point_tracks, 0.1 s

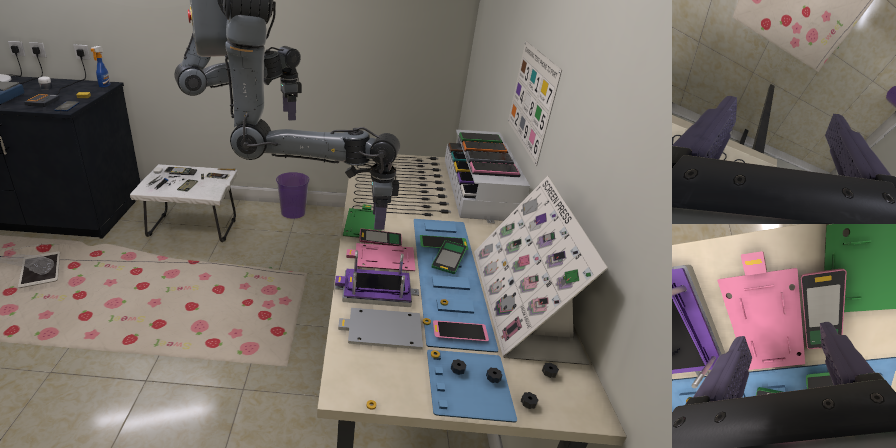R 121 -18 1421, -4 86 51, 3 -51 86, 73. L -180 -429 1931, -3 86 52, -27 -51 82, 94. Base. Camera 828, 3 -86 -52
0: (381.4, 178.5, 1.359)
1: (378.6, 225.2, 1.381)
2: (377.1, 208.7, 1.461)
10: (287.9, 80.4, 1.869)
11: (285.6, 107.0, 1.978)
12: (291.2, 116.6, 1.884)
base: (0.000, 0.000, 0.000)

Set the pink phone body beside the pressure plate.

0: (380.7, 175.1, 1.401)
1: (378.3, 220.5, 1.423)
2: (376.4, 204.8, 1.502)
10: (288.0, 80.4, 1.869)
11: (285.7, 107.0, 1.978)
12: (291.3, 116.5, 1.884)
